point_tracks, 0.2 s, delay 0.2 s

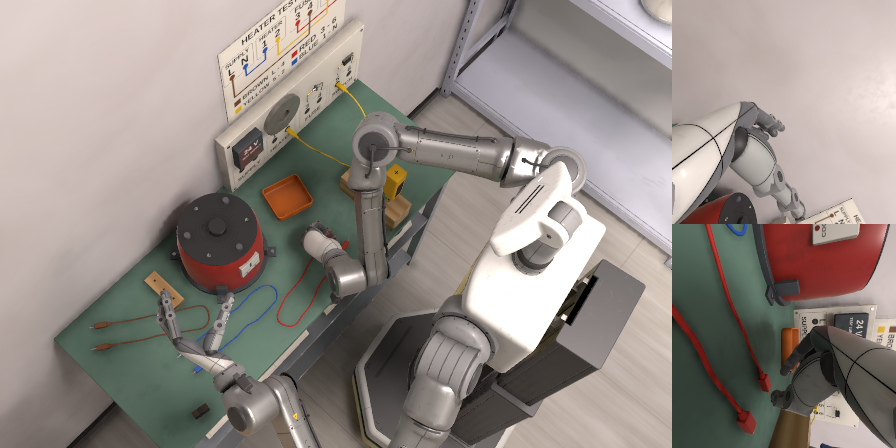R -29 27 1862, 25 -33 91, -90 -44 8, 13, tips 15 30 134, 16 72 135, 7 47 80, -11 43 71. L -264 142 1350, 1 -97 26, 100 2 2, 104, tips 9 10 133, 25 -112 135, 7 -113 135, -11 -113 131. Base. Camera 1755, 6 -40 -92
0: (311.4, 249.8, 1.753)
1: (329.6, 236.1, 1.861)
2: (318.4, 230.6, 1.864)
3: (0.015, 0.030, 0.134)
4: (0.016, 0.072, 0.135)
5: (0.007, 0.047, 0.080)
6: (-0.011, 0.043, 0.071)
10: (193.1, 361.2, 1.319)
11: (229.4, 297.7, 1.351)
12: (164.3, 296.9, 1.348)
13: (0.009, 0.010, 0.133)
14: (0.025, -0.112, 0.135)
15: (0.007, -0.113, 0.135)
16: (-0.011, -0.113, 0.131)
base: (0.000, 0.000, 0.000)

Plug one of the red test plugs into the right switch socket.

0: (312.1, 252.4, 1.775)
1: (328.6, 238.0, 1.883)
2: (320.0, 233.8, 1.885)
3: (0.015, 0.034, 0.134)
4: (0.016, 0.065, 0.135)
10: (193.5, 361.5, 1.320)
11: (229.8, 298.1, 1.352)
12: (164.7, 297.2, 1.349)
